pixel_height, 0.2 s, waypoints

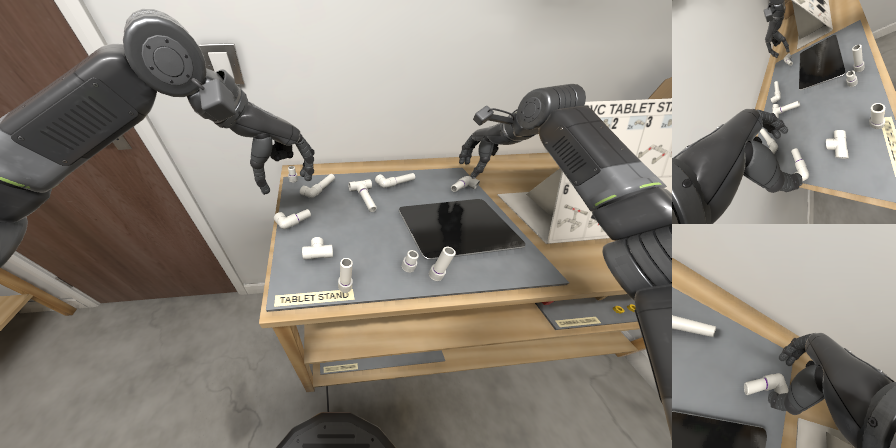R 375 330 558, -3 100 4, 3 -4 100, 51, tips 15 14 124, 23 80 125, 6 80 125, -10 40 66, -22 39 60. L -93 237 355, 0 100 0, -81 0 -58, 68, tips 15 -6 124, 24 -88 126, 6 -88 125, -10 -41 66, -21 -39 60. Base. Head 0 35. Camera 410, 0 71 71, 100 0 0

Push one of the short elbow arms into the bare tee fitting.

R472164074495509498501t500499500i500500500m500500500r500500500l500500500 L294193146500521500499t500500500i500501500m500500500r500500500l500500500 E499501
